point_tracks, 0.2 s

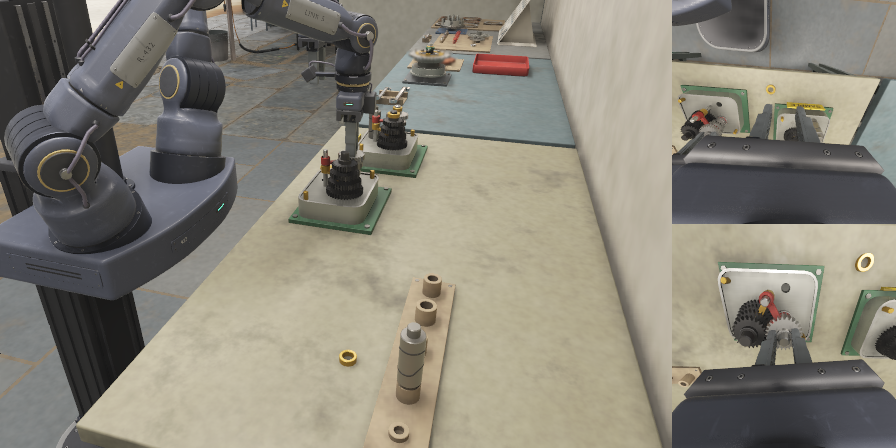R 32 -155 1063, 0 87 49, 17 -49 86, 21. L -43 -342 1212, 0 87 49, 29 -47 84, 33. Base. Camera 1358, 0 -87 -49
0: (351.9, 87.9, 1.004)
1: (349.3, 150.4, 1.046)
2: (352.2, 143.1, 1.081)
10: (315.4, 20.5, 1.153)
11: (320.0, 72.9, 1.234)
12: (312.6, 78.1, 1.189)
base: (0.000, 0.000, 0.000)

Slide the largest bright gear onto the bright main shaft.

0: (351.6, 88.3, 1.004)
1: (348.6, 151.9, 1.041)
2: (352.3, 142.5, 1.086)
